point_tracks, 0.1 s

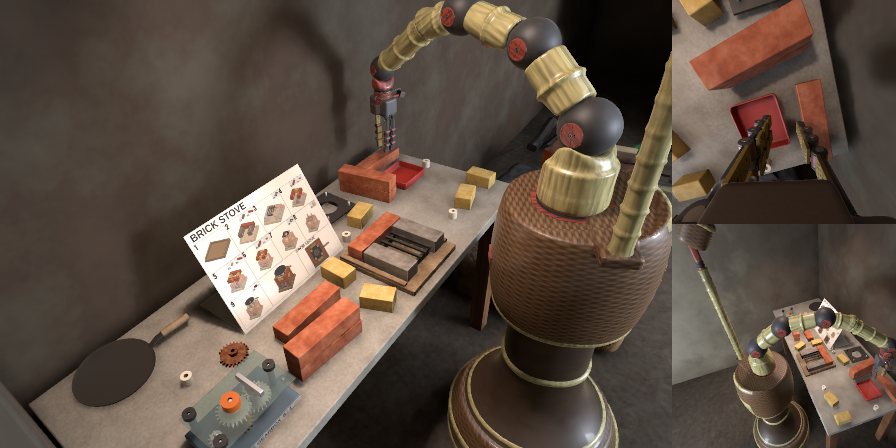R 177 -299 1746, 8 80 59, -59 -44 68, 39. Base. Camera 949, -9 -80 -59
0: (382.4, 111.4, 1.676)
1: (388.5, 144.7, 1.726)
2: (377.9, 139.5, 1.767)
base: (0.000, 0.000, 0.000)

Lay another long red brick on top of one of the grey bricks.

0: (382.3, 111.5, 1.676)
1: (388.4, 144.7, 1.726)
2: (377.8, 139.5, 1.767)
base: (-0.010, -0.024, 0.001)
